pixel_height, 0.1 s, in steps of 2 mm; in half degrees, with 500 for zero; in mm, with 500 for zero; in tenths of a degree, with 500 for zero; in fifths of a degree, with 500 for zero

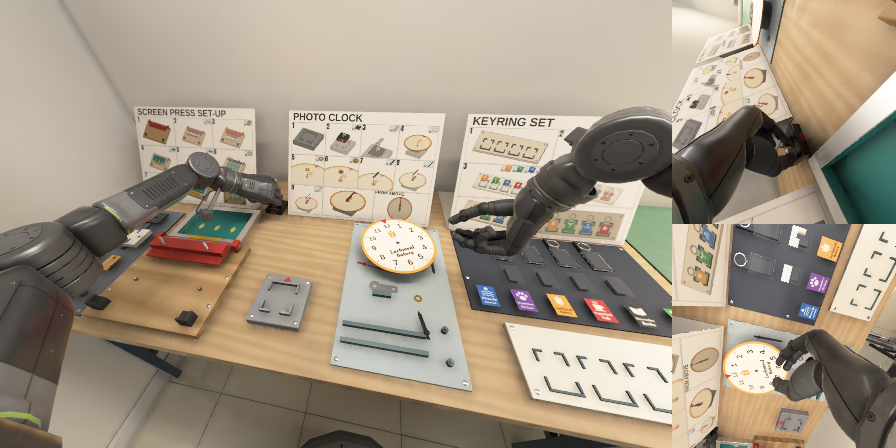R 227 303 312, -70 53 48, 44 85 -30, 17, tips 15 30 124, 24 63 125, 6 62 125, -10 40 66, -21 39 59. L -212 424 566, 10 80 59, -99 0 17, 7, tips 15 -31 124, 15 -63 126, 6 -43 75, -10 -40 66, -22 -39 60. Base. Head 10 32. Camera 1254, -2 68 74, 100 3 0

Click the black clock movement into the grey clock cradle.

R458226475500500500499t500500500i500499500m500500500r500500500l500500500 L269210414495500501499t501500501i500500499m500500500l500500500 B500500500 E500500
